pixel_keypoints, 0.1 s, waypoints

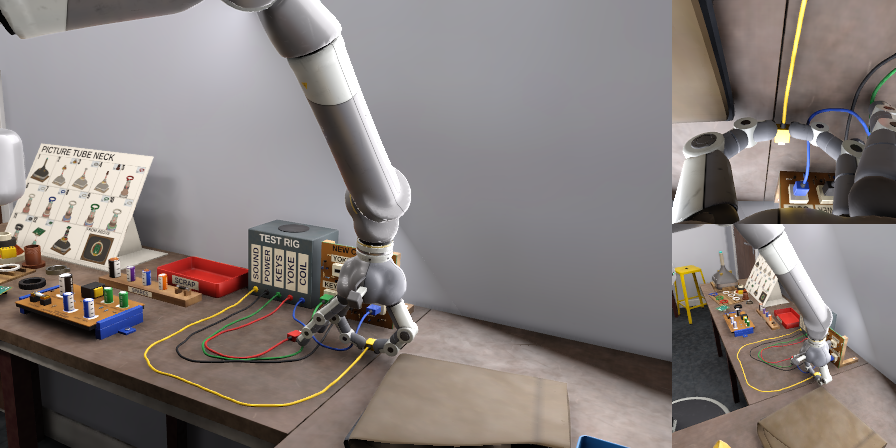R 57 216 1044, -3 94 35, -91 -17 37, 13, tips 0 -20 157, 30 113 166, 0 16 159, -30 107 170. Base. Camera 465, 3 -97 -23

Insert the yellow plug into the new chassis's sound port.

R535545492537642495527638490t500518490i500490507m500471481r500493503 B500500500
